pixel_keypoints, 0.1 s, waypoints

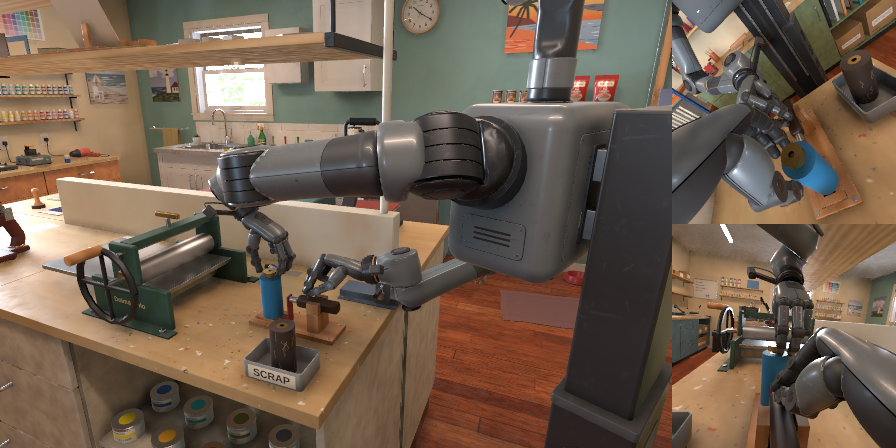R -60 151 959, -72 69 7, -59 -66 46, 0, tips 15 41 122, 24 48 124, 6 50 123, -14 42 57. L -157 105 998, 2 96 30, -95 -7 30, 39, tips 17 -18 124, 26 -74 124, 6 -75 125, -13 -41 66. Base. Camera 529, -1 -96 -29

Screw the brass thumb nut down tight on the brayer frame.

R508549505474607505469598505t504515494i500494497m500493497r500500501 L426492499420563495438566501t500500500i498521493m500500500r500500500 B500500500
